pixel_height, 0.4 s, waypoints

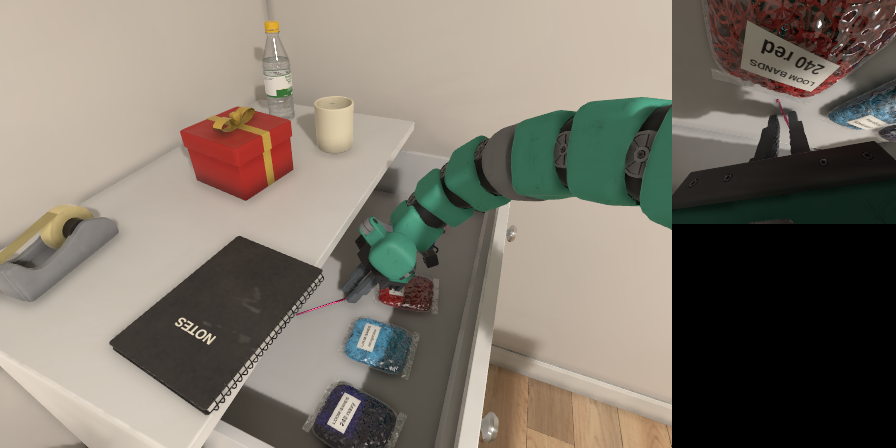R 18 517 456, -59 80 -10, 36 15 -92, 14. Camera 536, -1 62 79, 100 2 0

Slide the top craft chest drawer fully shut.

R356287034500501500500
